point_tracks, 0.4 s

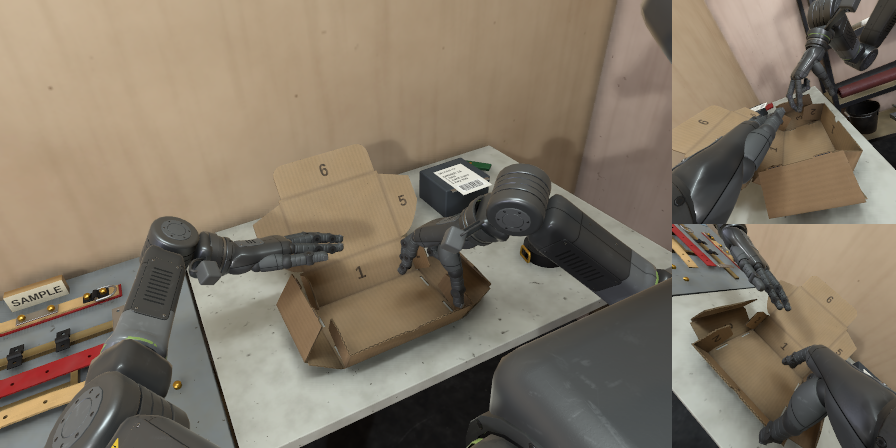R 151 92 782, 0 83 56, -65 -43 63, 96, tips 15 -10 123, 23 100 126, 6 103 125, -10 40 66, -21 39 60. L -57 110 800, 51 72 47, -72 66 -22, 28, tips 56 -104 74, 27 -140 101, 4 -153 102, -18 -144 97, -40 -120 88. Base. Camera 658, -10 -81 -58
0: (438.3, 217.8, 0.715)
1: (458.5, 299.3, 0.745)
2: (402.8, 262.9, 0.818)
3: (0.015, -0.010, 0.123)
4: (0.023, 0.100, 0.126)
5: (0.006, 0.103, 0.125)
6: (-0.010, 0.040, 0.066)
7: (-0.021, 0.039, 0.060)
10: (257.3, 238.4, 0.744)
11: (289.3, 300.1, 0.795)
12: (310.8, 280.1, 0.806)
13: (0.056, -0.104, 0.074)
14: (0.027, -0.140, 0.101)
15: (0.004, -0.153, 0.102)
16: (-0.018, -0.144, 0.097)
17: (-0.040, -0.120, 0.088)
base: (0.000, 0.000, 0.000)

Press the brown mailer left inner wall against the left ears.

0: (419.1, 241.3, 0.723)
1: (437.5, 325.9, 0.738)
2: (395.4, 285.2, 0.829)
4: (0.023, 0.104, 0.124)
5: (0.006, 0.104, 0.125)
6: (-0.010, 0.041, 0.066)
7: (-0.021, 0.040, 0.060)
10: (274.9, 252.1, 0.778)
11: (306.8, 310.8, 0.824)
12: (326.3, 290.6, 0.837)
13: (0.055, -0.104, 0.074)
14: (0.027, -0.143, 0.097)
15: (0.005, -0.154, 0.102)
16: (-0.018, -0.145, 0.097)
17: (-0.040, -0.123, 0.085)
